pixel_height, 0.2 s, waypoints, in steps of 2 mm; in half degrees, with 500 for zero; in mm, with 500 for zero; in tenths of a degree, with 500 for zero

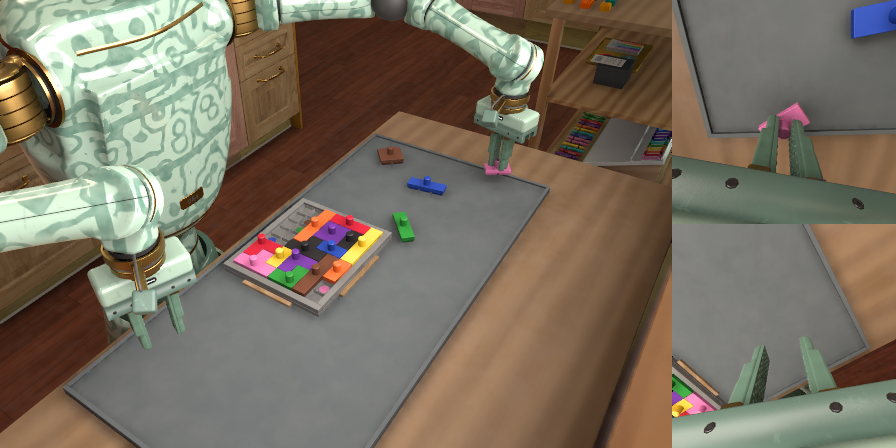R -246 573 511, 0 100 0, -83 0 -56, 34. L 303 634 988, -1 100 0, -65 -1 76, 12. Base. Camera 1491, -2 62 78, 100 3 0

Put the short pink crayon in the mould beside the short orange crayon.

R160329459500500500500 L489156441500501500498 B500501500
